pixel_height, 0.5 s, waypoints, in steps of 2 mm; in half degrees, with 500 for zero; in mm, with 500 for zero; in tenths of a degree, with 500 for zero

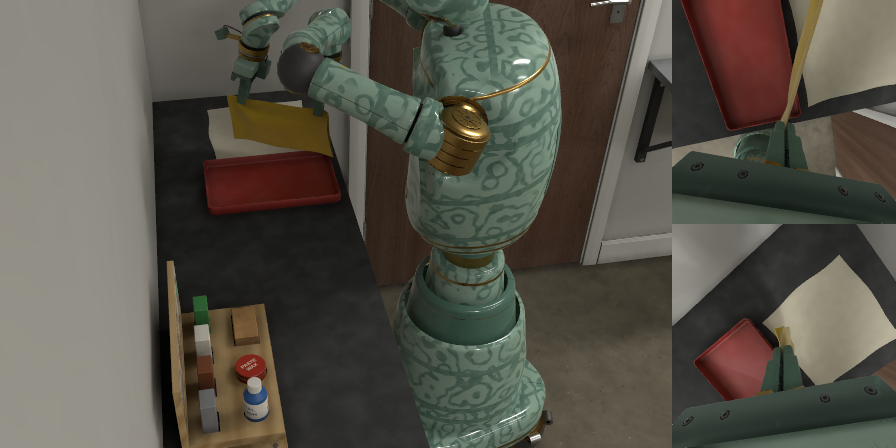R -215 1046 1778, -24 97 7, 27 0 96, 2. L -37 1046 1723, -12 99 2, 26 1 97, 2. Base. Camera 2047, 0 63 78, 100 0 0

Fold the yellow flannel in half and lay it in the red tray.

R242097501501500500501 L318109501500500500501 B504483475
